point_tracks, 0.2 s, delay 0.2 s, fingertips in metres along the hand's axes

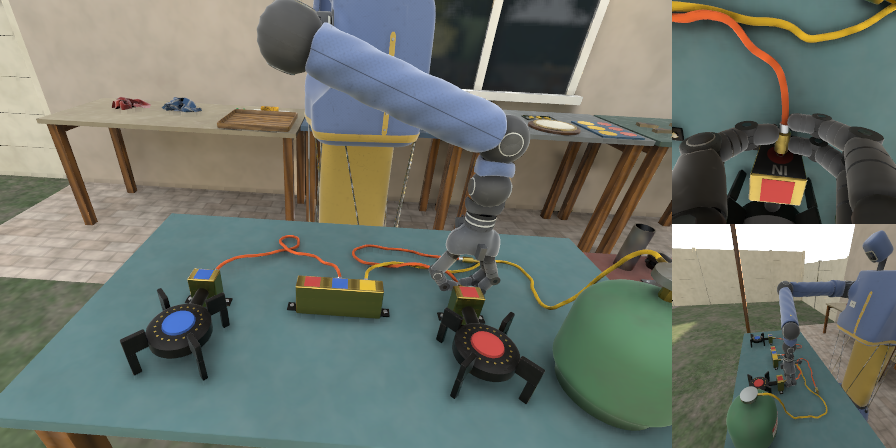R 289 155 810, -5 86 51, 100 3 5, 9, tips 0 -17 157, 15 13 160, -15 15 160. Base. Camera 575, 4 -86 -51
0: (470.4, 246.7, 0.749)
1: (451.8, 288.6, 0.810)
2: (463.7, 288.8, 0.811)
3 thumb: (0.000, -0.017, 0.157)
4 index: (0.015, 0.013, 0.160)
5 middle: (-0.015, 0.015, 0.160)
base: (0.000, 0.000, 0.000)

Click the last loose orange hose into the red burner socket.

0: (472.3, 250.7, 0.736)
1: (455.0, 293.0, 0.797)
2: (463.5, 293.2, 0.798)
3 thumb: (0.000, 0.003, 0.144)
4 index: (0.015, -0.005, 0.149)
5 middle: (-0.015, -0.004, 0.149)
